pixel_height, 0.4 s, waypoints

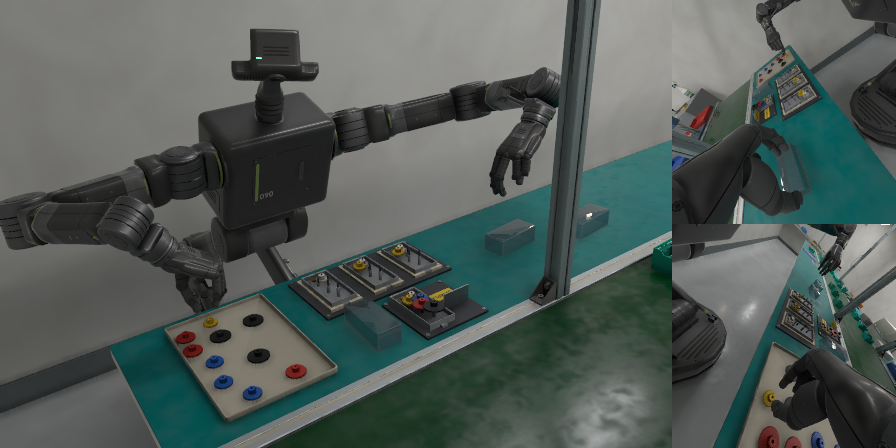R -281 611 979, 0 100 0, 92 0 39, 9, tips 15 29 124, 15 64 126, 7 43 74, -10 40 66, -22 39 59. L 349 540 1285, 0 100 0, 74 0 67, 59, tips 15 -10 125, 24 -84 125, 6 -84 125, -10 -40 66, -21 -39 60. Base. Camera 661, -3 43 90, 100 7 0

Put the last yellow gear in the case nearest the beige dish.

R209315020500500500499t500500500i500500500m500500500r500500500l500500500 L509183121500500500501t500500500i500501500m500500500r500500500l500500500 B500500500
